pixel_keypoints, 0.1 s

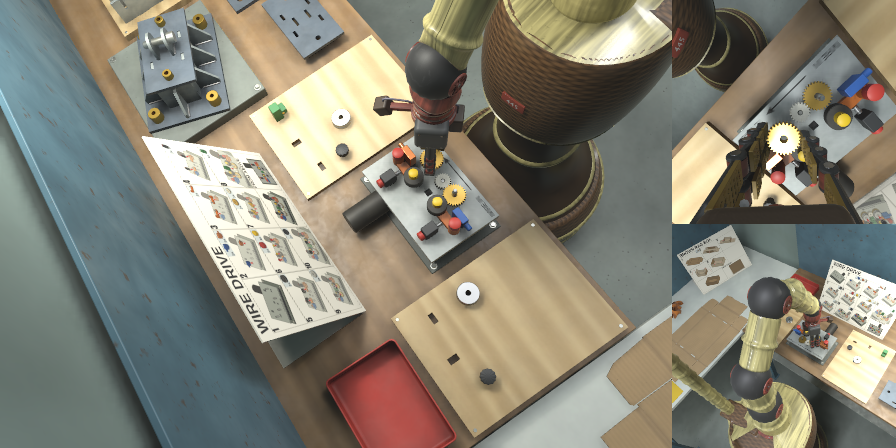R 176 -126 972, 15 30 94, -15 95 -28, 40. Camera 1007, -15 -31 -94

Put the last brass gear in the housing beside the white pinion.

R595353506595380504592418506
